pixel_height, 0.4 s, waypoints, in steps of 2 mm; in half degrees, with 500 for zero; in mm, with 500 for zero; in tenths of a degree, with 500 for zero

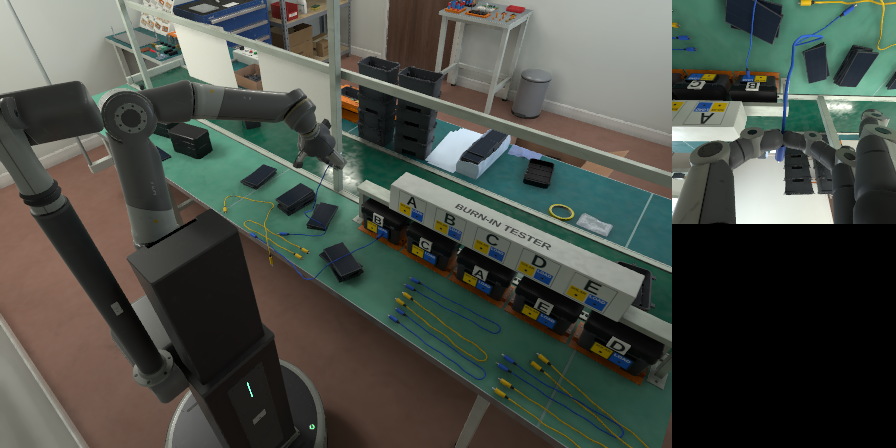R -36 744 1095, 29 87 39, -76 -4 65, 0, tips 0 -13 158, 30 107 171, 0 7 160, -30 95 176. Base. Camera 1868, -2 68 74, 100 3 0

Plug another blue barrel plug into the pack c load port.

R345185532494500507501t500511493i500501500m500483489r500500499 B500500500
